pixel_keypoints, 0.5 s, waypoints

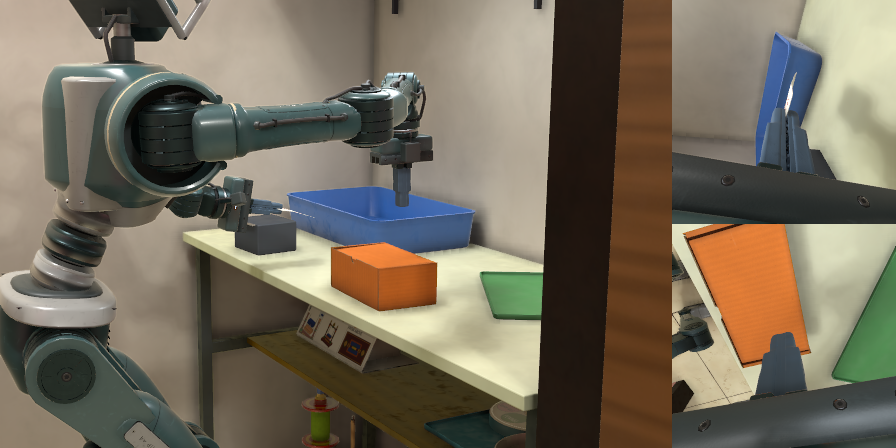R 125 -45 1889, 2 98 20, 91 -10 41, 0. L -129 -34 2134, 84 8 54, -15 98 9, 0. Base. Camera 1231, 0 -98 -18

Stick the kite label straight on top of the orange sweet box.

R564369500560464500569462500 L441484424493504424496484423 B500500500
